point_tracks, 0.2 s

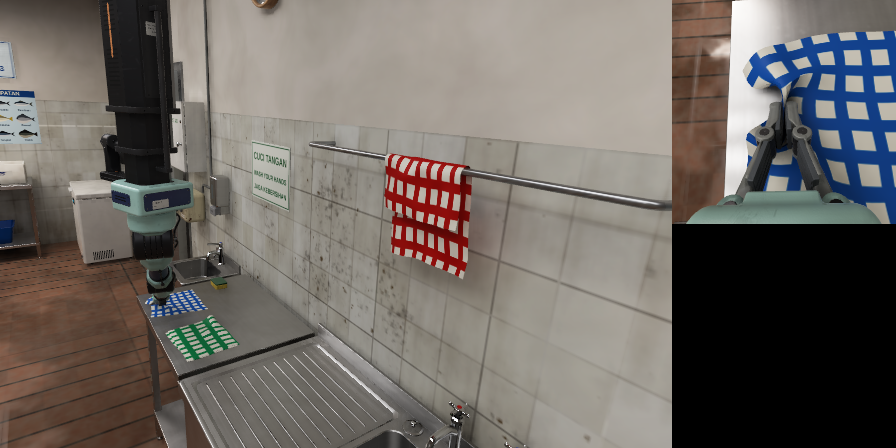R -874 389 2040, -43 49 76, 83 -12 54, 2. Base. Camera 985, 4 -96 -27
0: (160.1, 293.4, 1.949)
1: (155.1, 302.6, 2.034)
2: (159.8, 301.6, 2.046)
base: (0.000, 0.000, 0.000)

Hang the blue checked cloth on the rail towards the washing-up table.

0: (160.9, 290.8, 1.948)
1: (156.0, 300.1, 2.034)
2: (160.3, 299.2, 2.044)
